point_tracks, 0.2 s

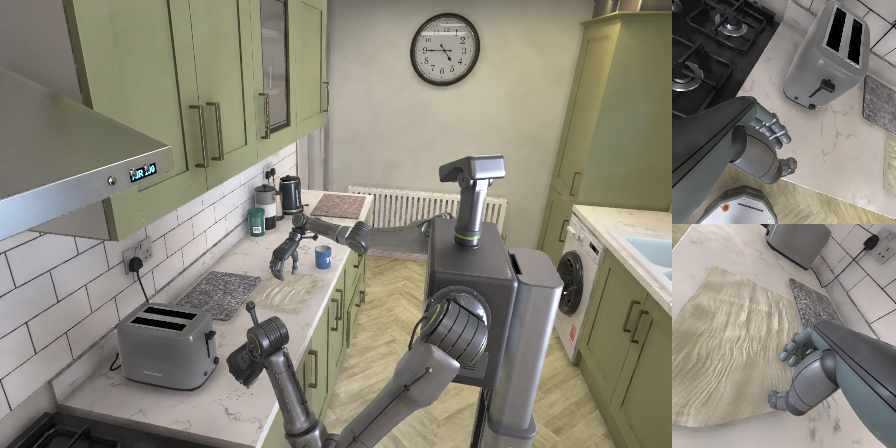R -219 227 1856, -2 93 37, -68 26 -69, 53, tips 18 20 148, 25 91 149, 4 91 149, -15 92 145, -33 95 130. L -224 370 1150, 16 29 94, 83 -56 3, 25, tips 18 -35 148, 25 -77 149, 5 -77 149, -15 -77 144, -33 -80 130. Camera 1828, 2 -93 -37
0: (285.7, 249.3, 1.812)
1: (292.5, 270.7, 1.881)
2: (280.1, 276.3, 1.831)
3: (0.018, 0.020, 0.148)
4: (0.025, 0.091, 0.149)
5: (0.004, 0.091, 0.149)
6: (-0.015, 0.092, 0.145)
7: (-0.033, 0.095, 0.130)
10: (238.1, 356.4, 1.037)
11: (261.3, 351.2, 1.151)
12: (247.9, 360.4, 1.149)
13: (0.018, -0.035, 0.148)
14: (0.025, -0.077, 0.149)
15: (0.005, -0.077, 0.149)
16: (-0.015, -0.077, 0.144)
17: (-0.033, -0.080, 0.130)

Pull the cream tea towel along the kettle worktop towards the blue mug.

0: (285.9, 244.8, 1.807)
1: (293.4, 266.3, 1.878)
2: (279.7, 272.2, 1.824)
3: (0.018, 0.015, 0.148)
4: (0.025, 0.095, 0.149)
5: (0.005, 0.096, 0.149)
6: (-0.015, 0.096, 0.145)
7: (-0.033, 0.098, 0.130)
10: (238.0, 356.5, 1.037)
11: (261.2, 351.2, 1.151)
12: (247.9, 360.3, 1.150)
13: (0.018, -0.034, 0.148)
17: (-0.033, -0.079, 0.130)
